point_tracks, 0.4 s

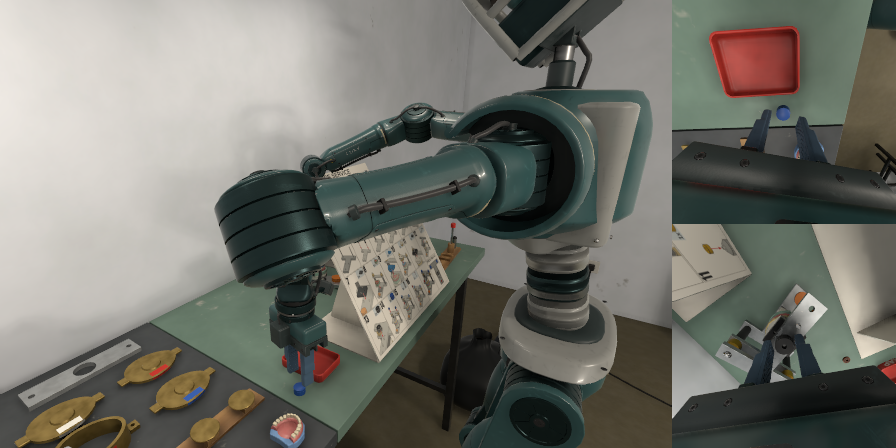R -56 49 1044, 2 95 32, 61 24 -76, 31. L -65 266 672, 2 95 31, 65 22 -73, 35. Base. Camera 510, -1 -95 -32
0: (313.2, 199.1, 1.005)
1: (309.9, 238.0, 1.063)
2: (320.2, 243.0, 1.024)
10: (295.3, 312.2, 0.634)
11: (308.0, 378.5, 0.651)
12: (290.3, 362.8, 0.692)
base: (0.000, 0.000, 0.000)

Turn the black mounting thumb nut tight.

0: (313.3, 198.5, 1.004)
1: (309.6, 237.6, 1.061)
2: (320.7, 242.2, 1.025)
10: (295.5, 312.3, 0.634)
11: (308.2, 378.6, 0.651)
12: (290.4, 362.9, 0.691)
